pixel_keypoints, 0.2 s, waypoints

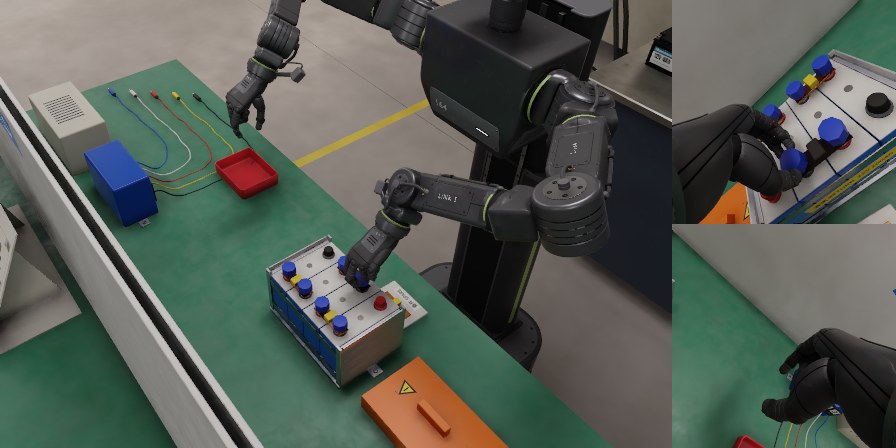R -185 -200 1314, 0 71 71, -80 43 -43, 21, tips 13 16 105, 13 62 105, 5 36 62, -8 34 56, -18 33 50. L 51 98 1175, 1 69 72, 81 -43 40, 19, tips 12 -23 104, 20 -56 105, 5 -55 105, -9 -35 47, -18 -35 42. Base. Camera 1055, 0 -71 -71

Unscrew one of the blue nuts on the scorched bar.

R406285501420353500404363501t500500500i500500500m500500499r500500500l500500500 L526510501527568500522581501t505486496i499506498m501505498r500500500l500500500 B500500500
